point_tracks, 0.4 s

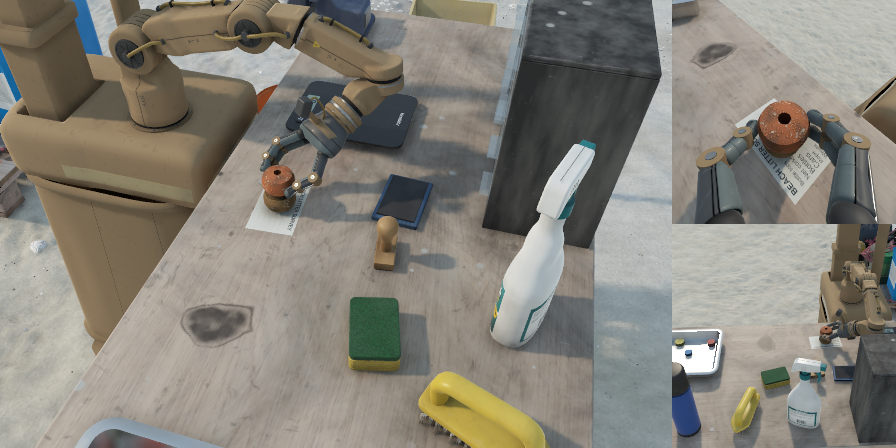R -87 -71 960, -71 71 5, -59 -63 50, 45, tips 0 -31 122, 10 29 123, -10 29 123. Camera 683, 0 -71 -71
0: (333.7, 122.6, 0.954)
1: (291.1, 189.9, 0.943)
2: (268.3, 165.2, 0.976)
3: (0.000, -0.031, 0.122)
4: (0.010, 0.029, 0.123)
5: (-0.010, 0.029, 0.123)

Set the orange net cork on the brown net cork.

0: (333.8, 123.0, 0.954)
1: (291.6, 190.6, 0.943)
2: (268.2, 165.3, 0.977)
3: (0.000, -0.032, 0.122)
4: (0.010, 0.030, 0.123)
5: (-0.010, 0.030, 0.123)
